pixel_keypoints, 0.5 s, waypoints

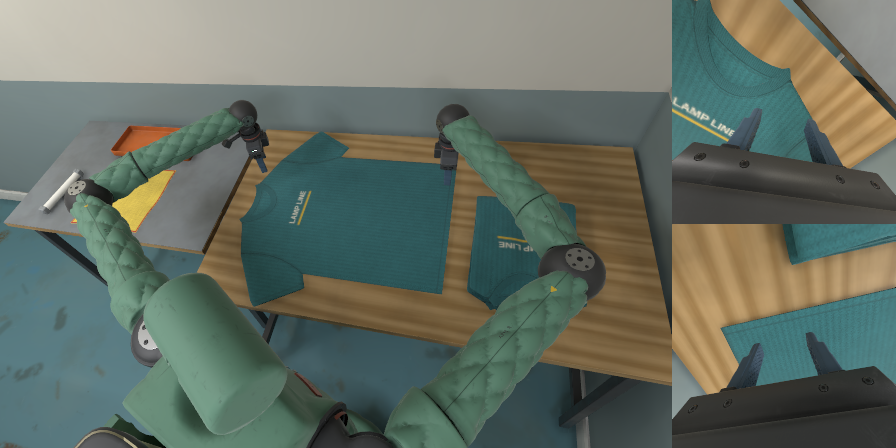R 349 -157 1277, 16 58 80, -24 80 -54, 60. L -255 -216 1439, 16 59 79, -19 -77 61, 60. Base. Camera 1078, -16 -58 -80

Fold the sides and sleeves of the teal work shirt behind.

R613400555612425550609452552 L427382554440406548433429553 B500500500
